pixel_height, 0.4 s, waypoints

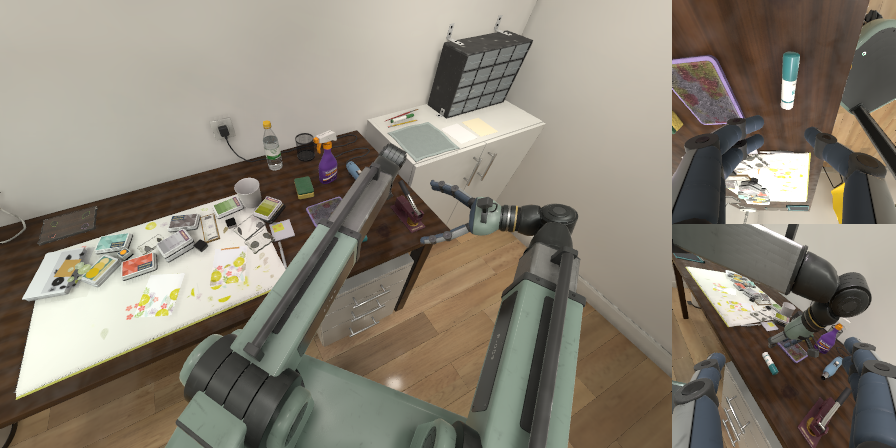R 240 511 455, -86 32 40, 26 -41 88, 126, tips 0 -75 146, 12 74 147, -12 74 147. L 54 672 562, -38 92 -11, 29 1 -96, 44, tips 0 31 146, 12 -30 147, -12 -30 147. Camera 791, 0 78 63, 100 0 0

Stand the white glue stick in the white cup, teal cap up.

R431211280 L357222114499501502501t500500500
